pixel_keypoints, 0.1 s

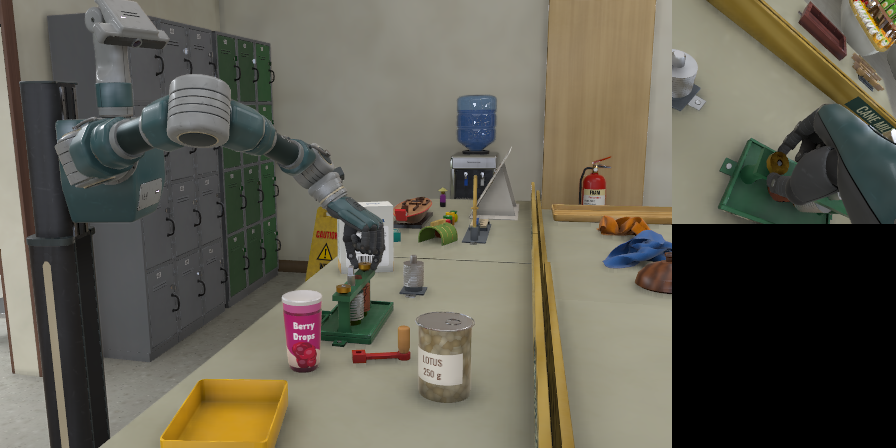R 58 78 1289, 2 98 17, 93 4 -36, 12, tips 15 28 125, 15 66 126, 6 44 74, -10 40 66, -22 39 60. Camera 414, -2 -98 -18

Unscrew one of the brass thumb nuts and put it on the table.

R526467500523554498532555501t502516494i502484494m500500497r500500497l501500497
